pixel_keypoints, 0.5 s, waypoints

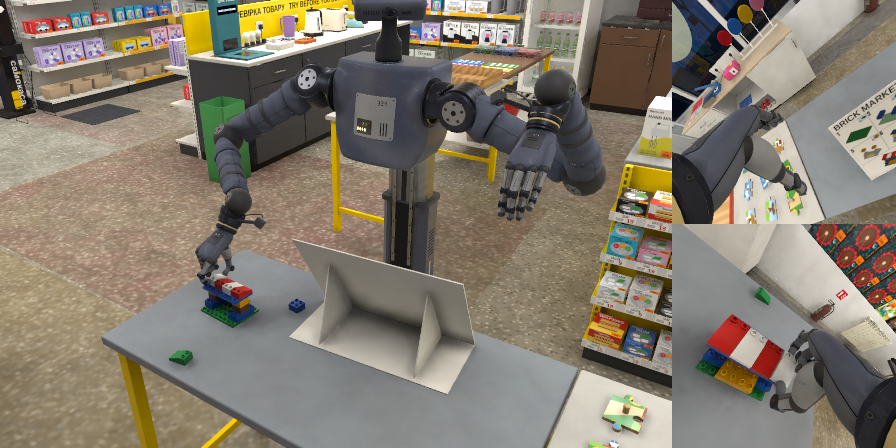R -322 153 1551, -2 90 43, -62 33 -71, 26, tips 16 20 107, 16 77 108, 6 44 63, -11 43 56, -22 41 51. L 346 -46 1098, 2 89 45, 57 -38 73, 96, tips 15 12 123, 21 -106 124, 4 -106 125, -13 -107 122, -28 -104 102. Base. Camera 907, -2 -89 -45

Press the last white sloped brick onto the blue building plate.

R379532505387585502378592508t500512494i502486496r500500500l500500500 L685375500 B500500500
